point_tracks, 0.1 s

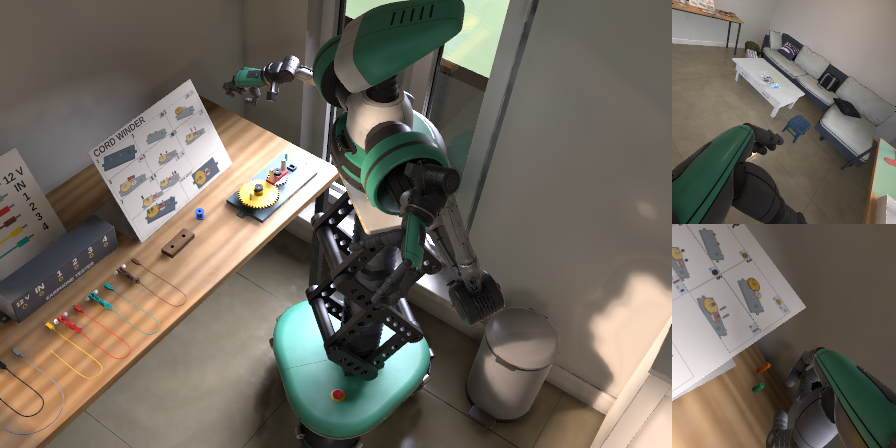R -300 -385 2329, -33 48 81, -92 -36 -16, 19, tips 16 23 106, 17 71 108, 7 43 74, -10 40 66, -21 39 60. L 56 89 1373, -85 49 18, -35 -79 51, 96, tips 15 12 123, 21 -106 124, 4 -106 125, -13 -107 122, -28 -104 102. Base. Camera 1613, 8 -69 -72
0: (247.1, 74.1, 2.231)
1: (244.0, 101.3, 2.332)
2: (232.2, 96.5, 2.326)
3: (0.016, 0.023, 0.106)
4: (0.017, 0.071, 0.108)
5: (0.007, 0.043, 0.074)
6: (-0.010, 0.040, 0.066)
7: (-0.021, 0.039, 0.060)
10: (423.0, 239.3, 1.352)
11: (354.1, 246.1, 1.402)
12: (377.7, 298.1, 1.343)
13: (0.015, 0.012, 0.123)
14: (0.021, -0.106, 0.124)
15: (0.004, -0.106, 0.125)
16: (-0.013, -0.107, 0.122)
17: (-0.028, -0.104, 0.102)
base: (0.000, 0.000, 0.000)

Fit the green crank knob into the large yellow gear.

0: (247.5, 74.1, 2.229)
1: (244.4, 101.3, 2.330)
2: (232.5, 96.4, 2.324)
4: (0.016, 0.070, 0.107)
10: (424.0, 240.9, 1.350)
11: (355.1, 247.4, 1.401)
12: (378.7, 299.6, 1.342)
base: (0.002, -0.018, 0.008)
